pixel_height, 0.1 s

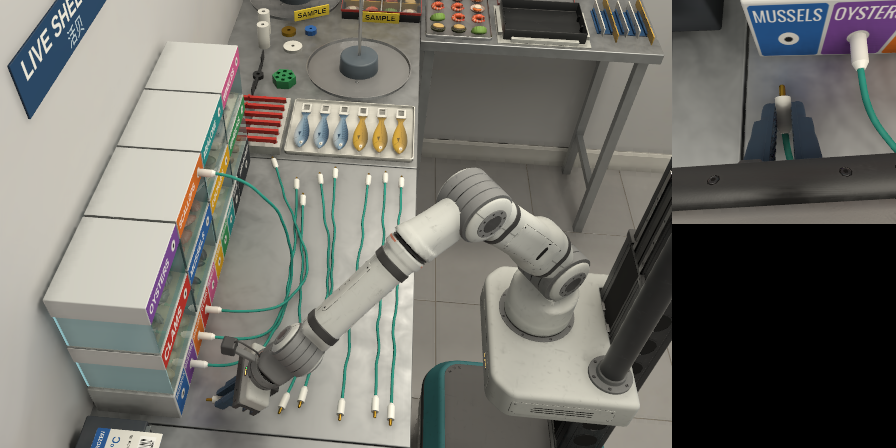R -199 1142 628, -64 76 2, 3 -1 100, 13. Base. Camera 1181, 1 73 68, 100 -1 0

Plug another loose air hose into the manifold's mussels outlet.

R217397035500507500488
